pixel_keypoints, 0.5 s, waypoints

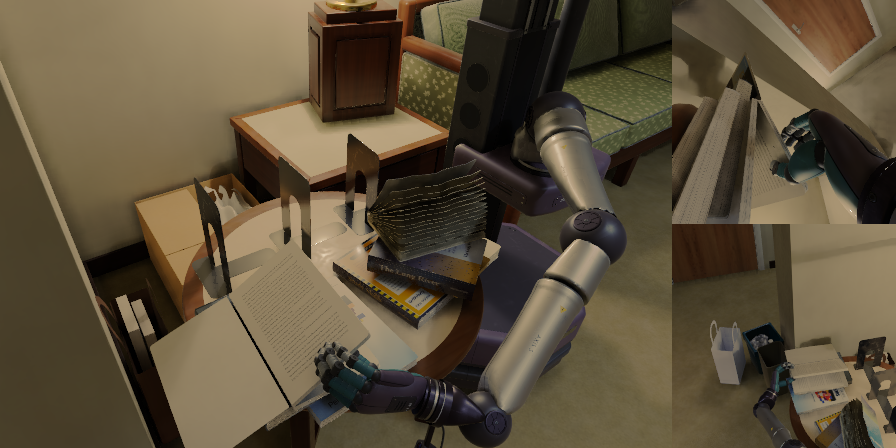R -4 198 727, -68 -55 49, -65 14 -74, 31, tips 16 24 125, 21 70 125, 4 70 125, -13 69 122, -27 72 109. Camera 725, 2 -79 -61

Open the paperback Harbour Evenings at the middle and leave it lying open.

R549772465493677456472703464t496502499i501500500m500500500r500501500l500500500
